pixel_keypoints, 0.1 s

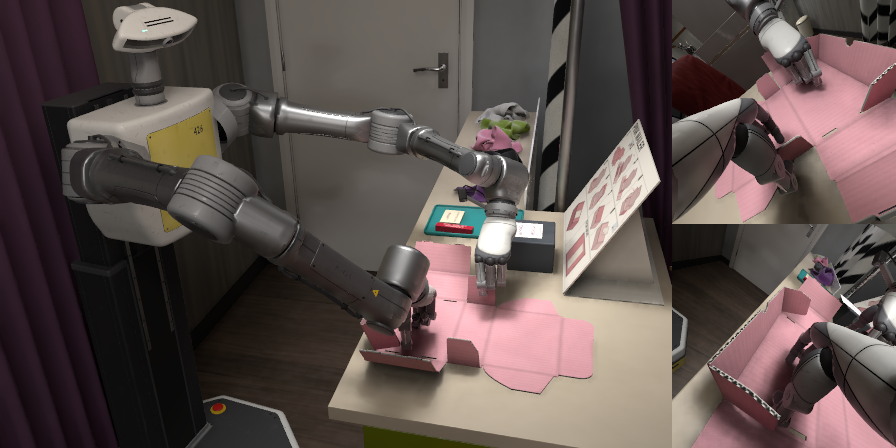R 146 216 1252, 7 90 43, 34 -42 84, 30, tips 14 19 122, 16 82 124, 7 47 80, -11 43 71. L 308 133 1332, 7 91 42, 34 -41 84, 16, tips 16 -28 122, 18 -74 123, 7 -47 81, -11 -43 71. Base. Camera 1581, -7 -91 -41

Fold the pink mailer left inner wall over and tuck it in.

R573592503571684501577660504t499499502i499500501m500500501r499500500 L650517500649589500647602500t500500500i500500500m500500500r500500500 B500500500
